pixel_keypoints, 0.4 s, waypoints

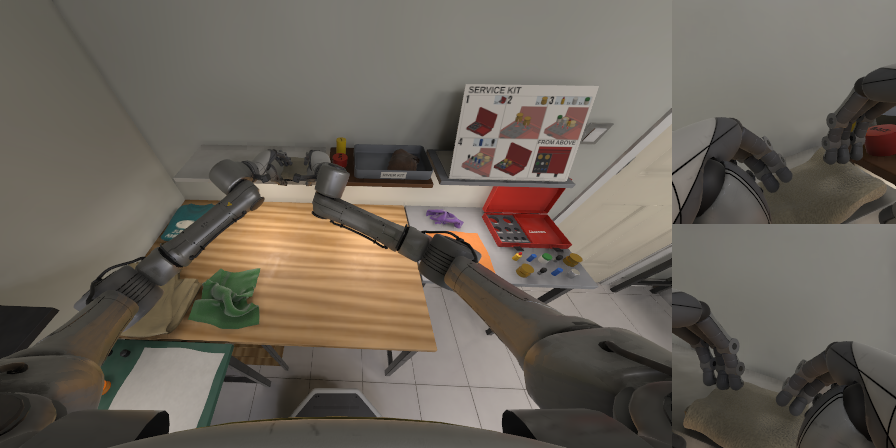R -99 -180 789, -39 21 90, 4 -97 24, 60, tips 12 13 134, 25 89 135, 6 89 135, -11 89 131. L -176 -181 790, 42 23 88, -5 97 -23, 60, tips 12 -13 134, 25 -89 136, 7 -89 136, -12 -89 132. Base. Head 0 48. Camera 836, 0 -66 -75

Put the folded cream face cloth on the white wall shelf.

R482398495470441494472405497t500500500i500501500m500501500r500500500 L426398495t500500500i500500500m500500500r500500500 B500500500
